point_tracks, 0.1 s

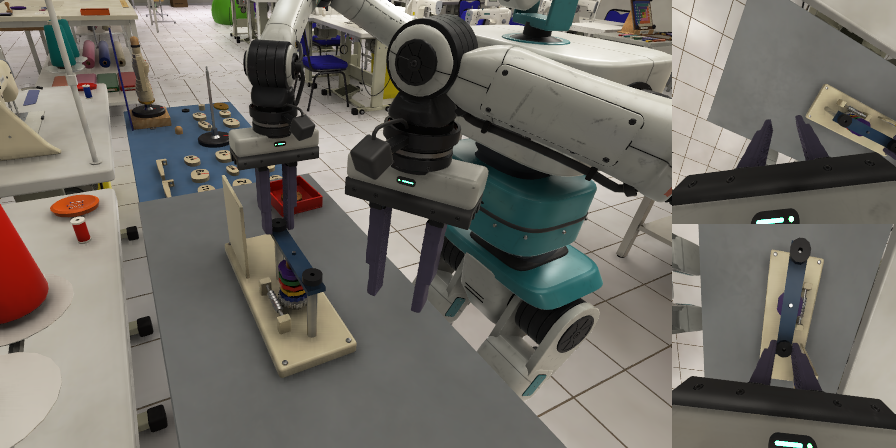R -99 -2 716, -4 85 53, -90 20 -39, 27. L 72 77 490, -4 85 53, -87 -29 40, 44. Base. Camera 532, 4 -84 -54
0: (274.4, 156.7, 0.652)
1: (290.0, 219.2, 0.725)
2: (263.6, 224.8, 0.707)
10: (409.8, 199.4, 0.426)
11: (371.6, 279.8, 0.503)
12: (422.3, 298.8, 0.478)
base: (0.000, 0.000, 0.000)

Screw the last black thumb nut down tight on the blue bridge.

0: (274.9, 156.5, 0.653)
1: (294.4, 219.4, 0.725)
2: (260.2, 224.4, 0.707)
10: (409.9, 199.4, 0.426)
11: (371.7, 279.8, 0.503)
12: (422.4, 298.9, 0.478)
